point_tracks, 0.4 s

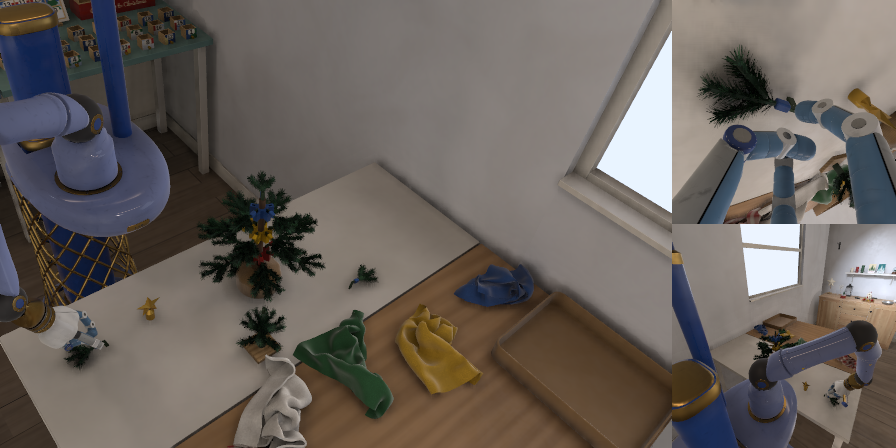R -556 265 1322, 29 46 84, 77 -63 8, 23, tips 0 19 123, 17 10 147, -17 9 147. Base. Camera 1211, 13 -72 -68
0: (52.7, 323.4, 1.221)
1: (82.0, 346.4, 1.320)
2: (97.2, 334.1, 1.323)
3: (0.000, 0.019, 0.123)
4: (0.017, 0.010, 0.147)
5: (-0.017, 0.009, 0.147)
base: (0.000, 0.000, 0.000)

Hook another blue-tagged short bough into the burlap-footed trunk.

0: (56.3, 330.8, 1.240)
1: (84.7, 352.9, 1.339)
2: (99.8, 340.6, 1.343)
